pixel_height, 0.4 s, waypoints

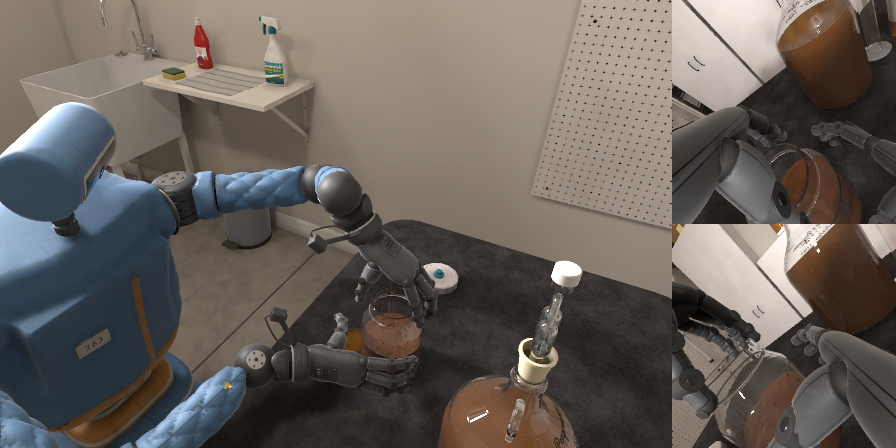R 63 636 551, 67 17 72, 73 0 -68, 96, tips 17 -37 106, 32 130 106, 6 131 107, -20 131 104. L 85 568 563, 0 100 0, -90 0 44, 96, tips 17 10 122, 29 -103 124, 6 -110 123, -18 -105 121. Camera 722, -1 57 82, 100 2 0

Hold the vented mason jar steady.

R386331078500500500500t500505504i499495505m500495505r501495505 L390292183500473499500t500513494i501487494m500492495r498488494
